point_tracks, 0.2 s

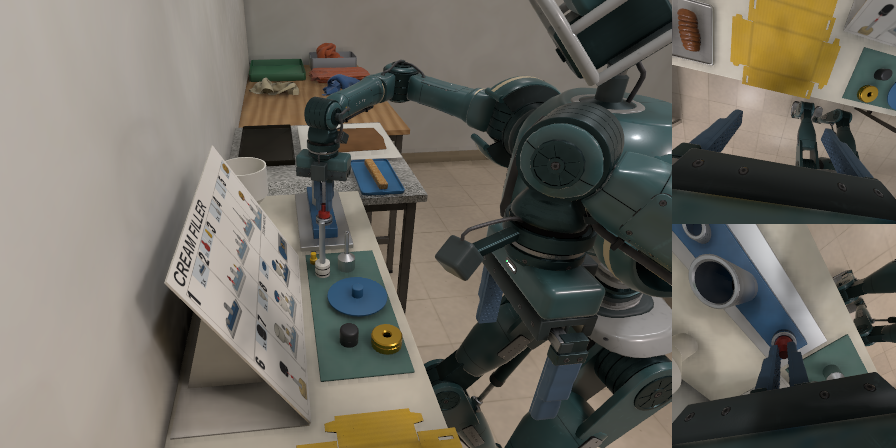R -27 -44 1033, 0 86 50, 97 13 -22, 12. L 172 125 443, 0 86 51, -12 -50 86, 110. Base. Camera 567, 0 -86 -50
0: (322.5, 153.6, 0.973)
1: (316.4, 202.6, 1.037)
2: (329.8, 204.3, 1.030)
10: (540.8, 249.2, 0.382)
11: (484.8, 307.9, 0.498)
12: (546.9, 409.4, 0.387)
base: (0.000, 0.000, 0.000)

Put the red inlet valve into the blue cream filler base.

0: (322.7, 158.4, 0.978)
1: (318.9, 207.2, 1.041)
2: (327.4, 208.3, 1.037)
10: (541.0, 249.2, 0.382)
11: (485.0, 307.8, 0.499)
12: (547.1, 409.3, 0.388)
